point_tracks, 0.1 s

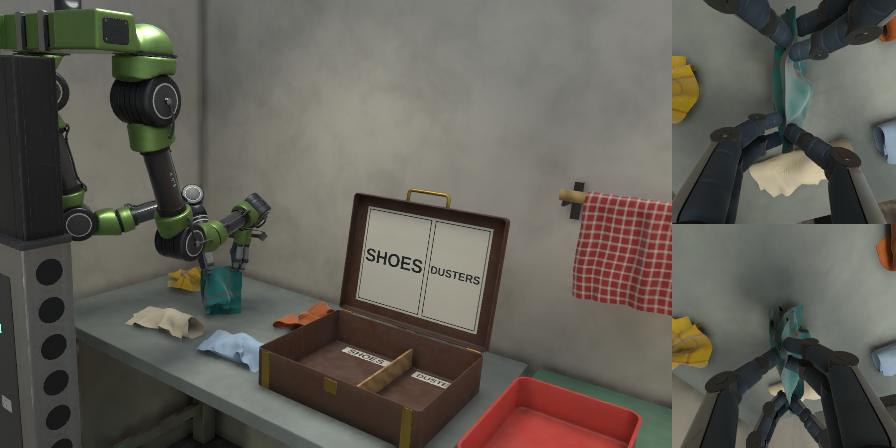R -331 142 1928, -21 95 22, 47 30 -83, 0, tips 0 -10 144, 12 8 145, -12 5 147. L -413 147 1886, 7 93 36, 46 29 -84, 0, tips 0 8 144, 12 -10 147, -12 -7 145. Base. Camera 1532, 5 -97 -23
0: (241.2, 231.4, 1.902)
1: (233.8, 264.8, 1.937)
2: (235.7, 266.9, 1.920)
3: (0.000, -0.010, 0.144)
4: (0.012, 0.008, 0.145)
5: (-0.012, 0.005, 0.147)
10: (201.8, 234.2, 1.842)
11: (208.2, 269.6, 1.877)
12: (206.5, 267.4, 1.894)
13: (0.000, 0.008, 0.144)
14: (0.012, -0.010, 0.147)
15: (-0.012, -0.007, 0.145)
base: (0.000, 0.000, 0.000)

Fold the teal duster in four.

0: (238.0, 229.5, 1.893)
1: (229.4, 262.4, 1.930)
2: (231.9, 264.8, 1.915)
3: (0.000, 0.000, 0.140)
4: (0.012, 0.003, 0.143)
5: (-0.012, -0.006, 0.142)
10: (198.7, 233.5, 1.823)
11: (204.7, 268.7, 1.863)
12: (202.4, 266.3, 1.879)
13: (0.000, -0.001, 0.140)
14: (0.012, 0.002, 0.142)
15: (-0.012, -0.001, 0.143)
